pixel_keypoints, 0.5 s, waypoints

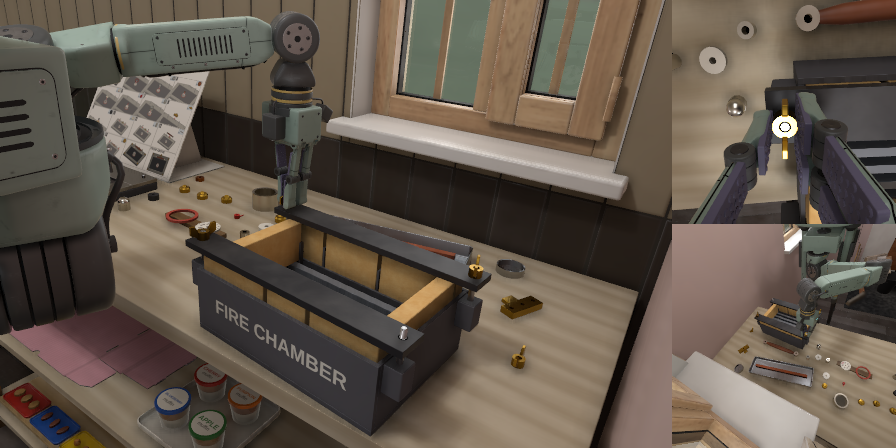R -77 -51 856, -6 91 41, 74 31 -59, 15. Base. Camera 463, 6 -91 -41

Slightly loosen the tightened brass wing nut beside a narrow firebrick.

R455346499448453488459454511 B500500500
